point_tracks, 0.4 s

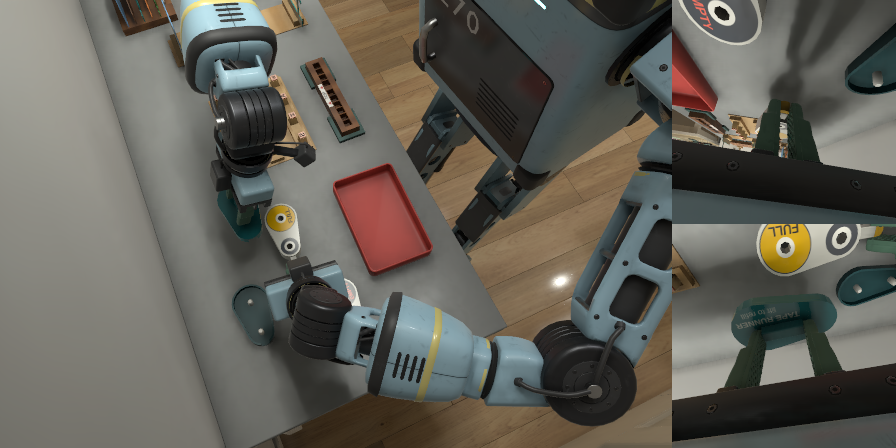R -155 -31 805, -24 49 84, 40 84 -37, 41. L -64 73 831, -21 -24 95, -95 29 -14, 9. Base. Camera 856, 0 -40 -92
0: (244.6, 159.0, 0.704)
1: (231.4, 188.2, 0.816)
2: (244.0, 219.7, 0.794)
10: (307.7, 295.2, 0.717)
11: (287.4, 270.1, 0.829)
12: (304.4, 264.8, 0.833)
base: (0.000, 0.000, 0.000)

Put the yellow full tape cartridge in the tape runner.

0: (244.5, 159.2, 0.704)
1: (232.4, 190.9, 0.814)
2: (242.9, 217.2, 0.795)
10: (285.1, 361.4, 0.677)
11: (267.5, 325.7, 0.788)
12: (279.8, 321.0, 0.791)
